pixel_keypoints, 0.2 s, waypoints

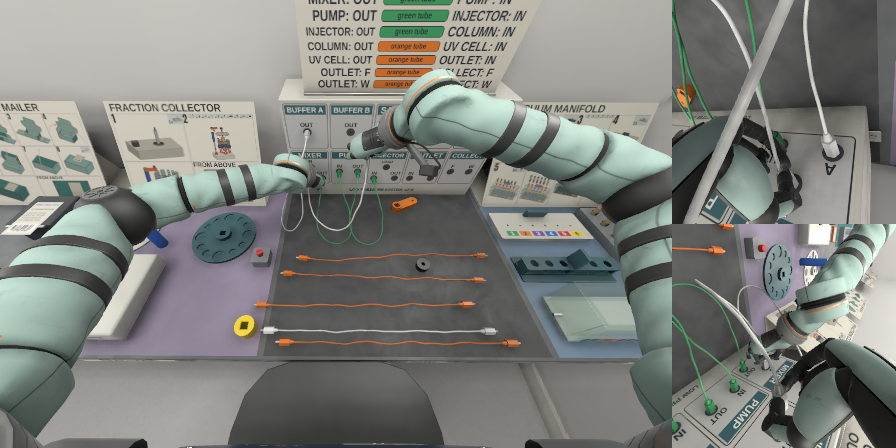R 65 -152 492, 14 -12 98, -98 11 15, 4, tips 15 27 91, 15 48 92, 5 38 52. L -79 -158 672, -24 -59 78, -72 -43 -55, 0, tips 13 -30 87, 17 -45 89, 6 -37 52. Base. Head 0 46. Camera 1390, 0 -62 -78

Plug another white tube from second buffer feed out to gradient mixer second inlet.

R523376513529394511521397509t501507497i501494497m500500500 L480447504470417503476422503t500502500i500499500m500501501 B500500500
